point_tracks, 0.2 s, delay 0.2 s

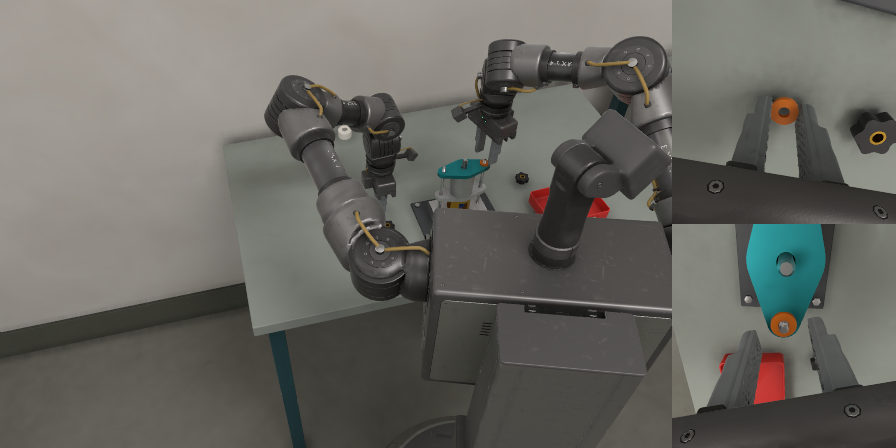R 346 -164 1429, 4 66 75, -47 -65 60, 38. L 113 -52 1586, 4 67 74, 23 72 -66, 21. Base. Camera 1172, -4 -67 -74
0: (493.2, 110.0, 1.339)
1: (493.0, 159.0, 1.412)
2: (477.6, 144.5, 1.446)
10: (379.9, 168.3, 1.497)
11: (381.3, 208.3, 1.573)
12: (376.9, 197.2, 1.600)
base: (0.000, 0.000, 0.000)

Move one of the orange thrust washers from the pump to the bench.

0: (491.7, 117.7, 1.356)
1: (491.6, 165.8, 1.428)
2: (476.3, 151.3, 1.463)
10: (379.8, 171.2, 1.504)
11: (380.8, 209.7, 1.583)
12: (377.3, 200.8, 1.605)
